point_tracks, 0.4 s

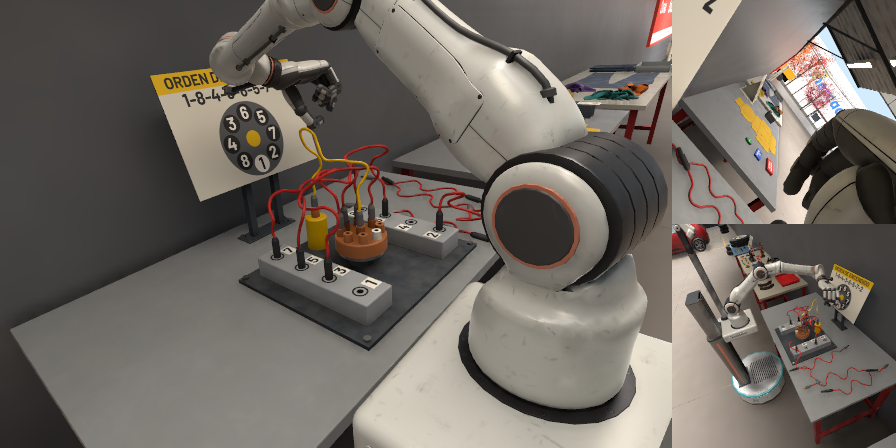R -20 -276 1030, 57 64 52, 44 -76 47, 15, tips 24 41 155, 24 93 156, 9 62 105, -14 57 94, -30 55 84. Base. Camera 1328, -7 -90 -43
0: (299.1, 77.8, 0.968)
1: (324.3, 120.8, 1.022)
2: (330.5, 112.0, 1.038)
3: (0.024, 0.041, 0.155)
4: (0.024, 0.093, 0.156)
5: (0.009, 0.062, 0.105)
6: (-0.014, 0.057, 0.094)
7: (-0.030, 0.055, 0.084)
base: (0.000, 0.000, 0.000)

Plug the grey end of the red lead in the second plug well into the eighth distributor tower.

0: (348.8, 75.6, 1.002)
1: (363.0, 119.4, 1.068)
2: (371.8, 111.3, 1.078)
